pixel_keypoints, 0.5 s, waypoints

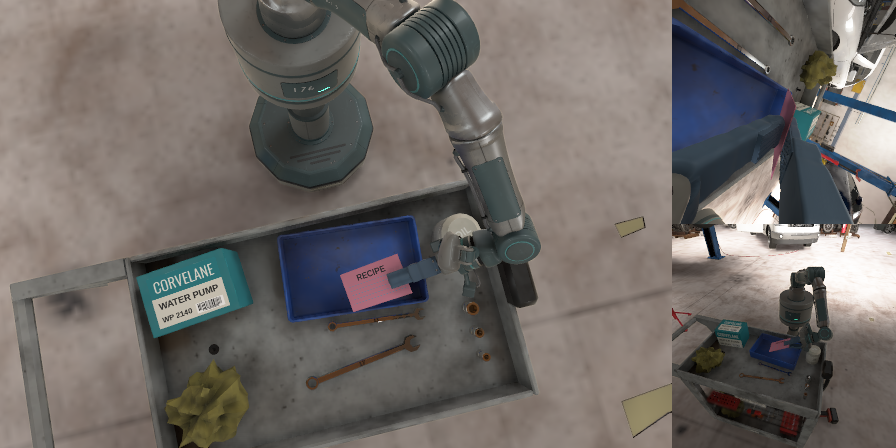R 123 115 893, -82 37 43, -45 5 -89, 2. Camera 1953, 0 -12 -99

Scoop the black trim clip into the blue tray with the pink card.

R560610474511626486508627493
